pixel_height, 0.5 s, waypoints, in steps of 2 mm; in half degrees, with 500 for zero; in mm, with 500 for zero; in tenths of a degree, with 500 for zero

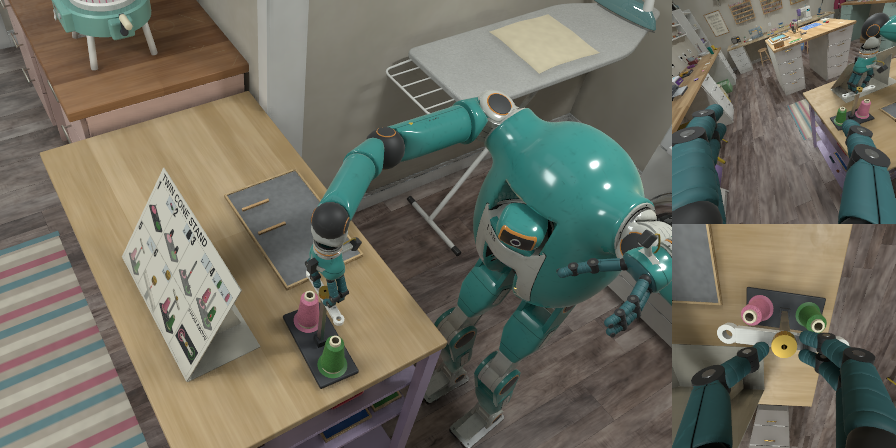R 60 1172 836, 1 100 1, 61 1 -79, 33, tips 0 -25 145, 12 25 147, -12 24 146. L 501 894 647, -87 38 -32, -23 28 93, 126, tips 0 75 145, 12 -74 147, -12 -74 147. Base. Camera 2207, 6 75 66, 100 -7 0

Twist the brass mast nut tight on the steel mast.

R324290518499373498501t500500500i500500500m500500500 L588296657500500500500 B500500500
